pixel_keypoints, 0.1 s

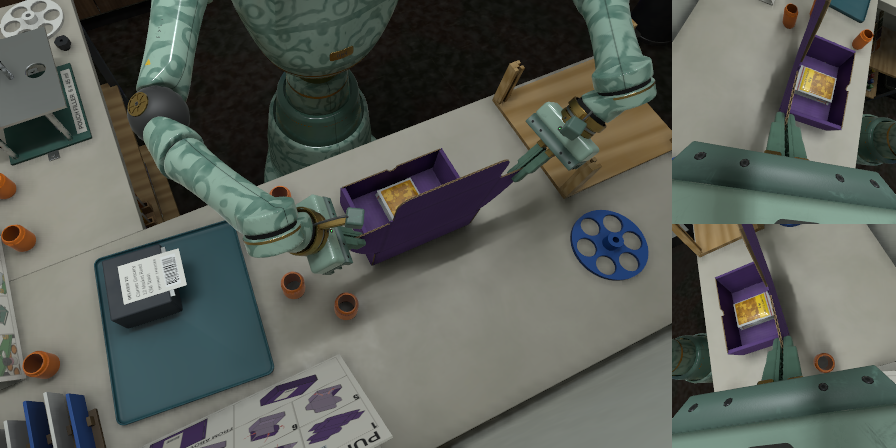R 34 28 776, 57 12 81, 31 89 -35, 2. L 325 -91 833, -54 58 61, -51 -80 32, 2. Camera 907, 1 -40 -92

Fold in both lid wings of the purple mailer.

R472478519517502507518516509 L719331513670410503677419507
